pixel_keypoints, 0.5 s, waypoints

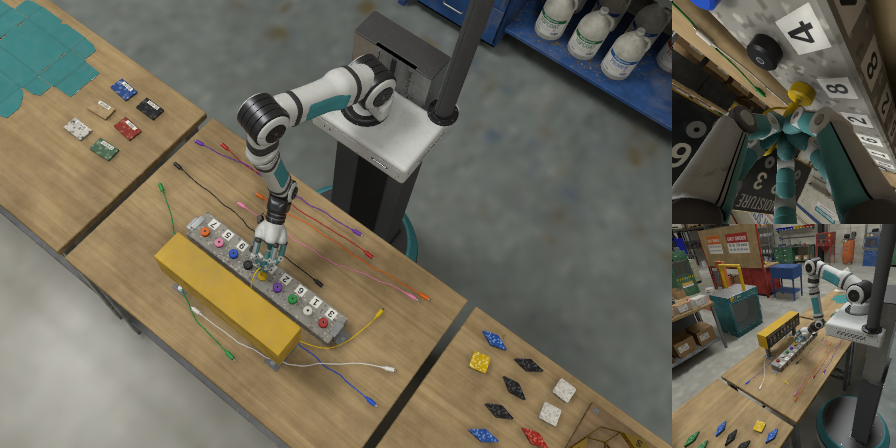R -223 130 1978, -27 93 26, 87 35 -35, 7, tips 0 -12 145, 10 -4 144, 7 8 144, -5 11 145, -10 -5 145. Base. Camera 1965, 6 -42 -90

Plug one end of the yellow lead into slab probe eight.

R436508502425560501429563503t500505498i495502497m495495497r503491495l508505495 B500500500
